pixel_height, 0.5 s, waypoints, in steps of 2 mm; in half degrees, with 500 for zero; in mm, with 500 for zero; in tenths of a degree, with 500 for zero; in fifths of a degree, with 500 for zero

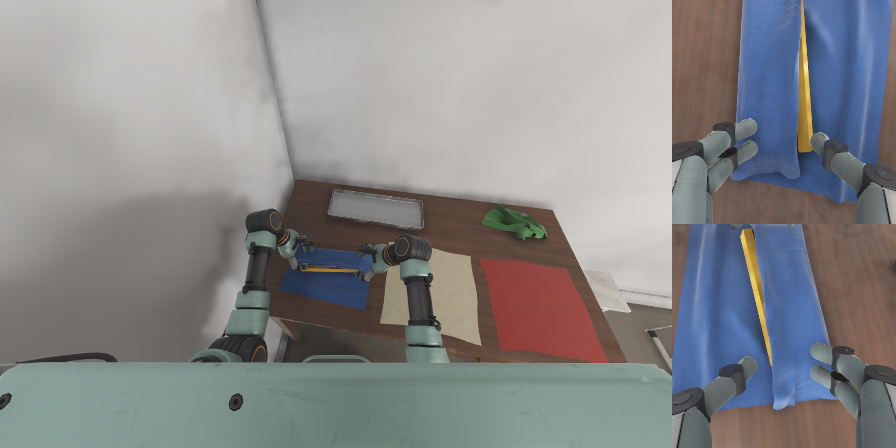R 83 702 324, -47 86 22, 24 -12 96, 50, tips 0 -34 146, 12 33 147, -12 33 147. L -105 702 350, 36 93 4, -13 9 -99, 50, tips 0 34 146, 12 -33 147, -12 -33 147. Base. Head 0 55. Camera 1558, 0 82 57, 100 0 0

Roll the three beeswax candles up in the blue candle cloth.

R367266423491496493501t500500500i500500500m500500500 L295256423496503517499t500500500i500501500m500500500 B500500500 E500500
